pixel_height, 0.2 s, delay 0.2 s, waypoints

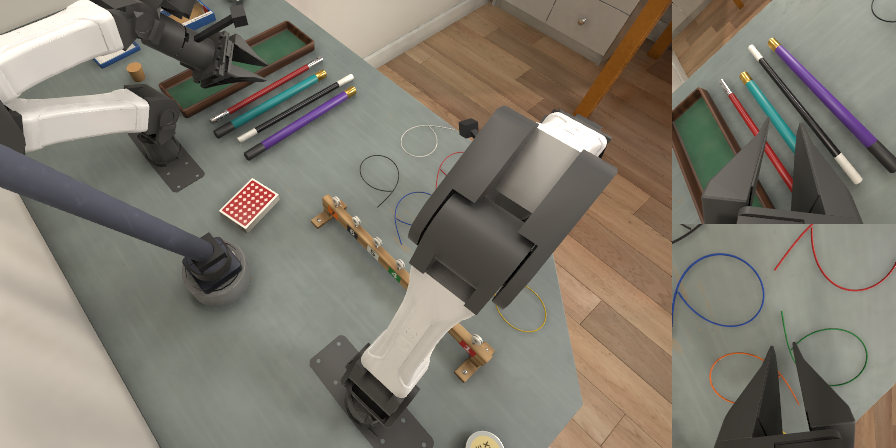R 231 606 394, -10 98 17, 78 -3 63, 18. L -141 531 646, 65 71 25, -10 41 -91, 28. Camera 647, 0 86 51, 100 0 0

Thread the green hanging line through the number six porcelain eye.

R465208020500498504500 L265081120510524520500
